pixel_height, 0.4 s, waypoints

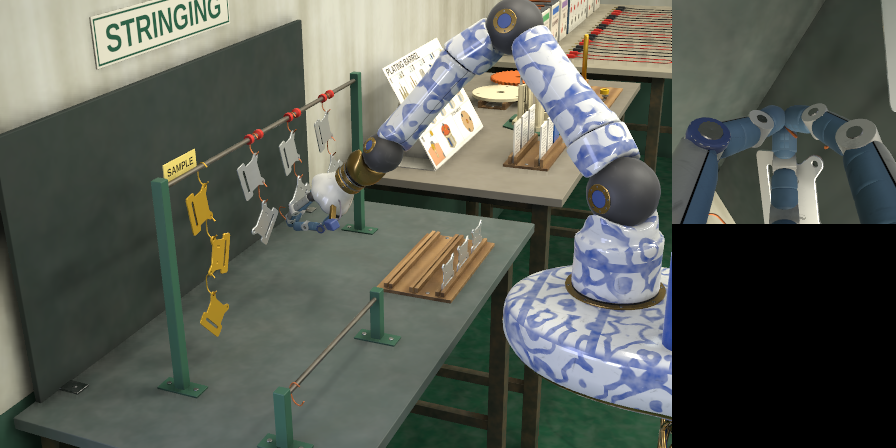R -104 702 1727, -68 65 33, -60 -76 26, 0, tips 0 -7 146, 7 4 147, -8 5 147. Base. Camera 855, -1 38 92, 100 4 0

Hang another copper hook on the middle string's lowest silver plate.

R296218155501502505499t500501500i497499499m502498499 B500500500
